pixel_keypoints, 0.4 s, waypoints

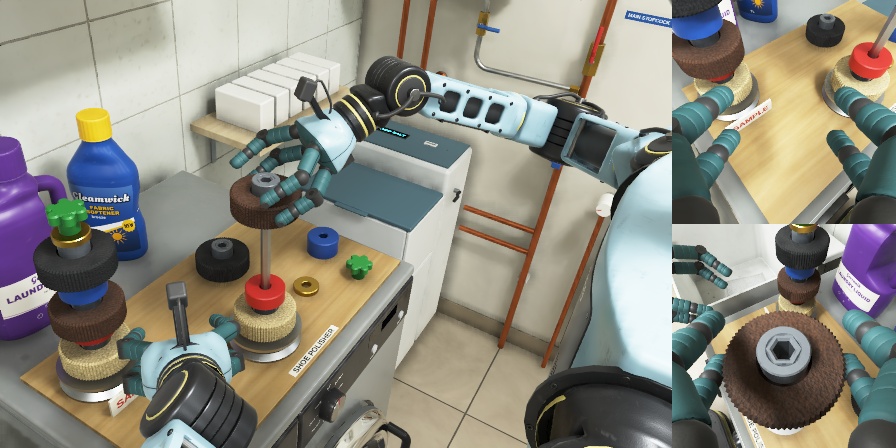R -95 -46 759, -79 61 -8, -48 -53 70, 82, tips 19 -49 131, 19 49 131, -19 51 131, -19 -51 131. L -175 135 669, -32 -8 95, 94 -13 30, 70, tips 19 43 131, 19 -43 131, -19 -43 131, -19 43 131. Base. Camera 678, 7 -82 -57

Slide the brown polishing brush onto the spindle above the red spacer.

R497411535440522540412465532i500500500m500470499r500530499 L353729500382668499305689501t500500500i500500501m500500500r500500500 B500500500
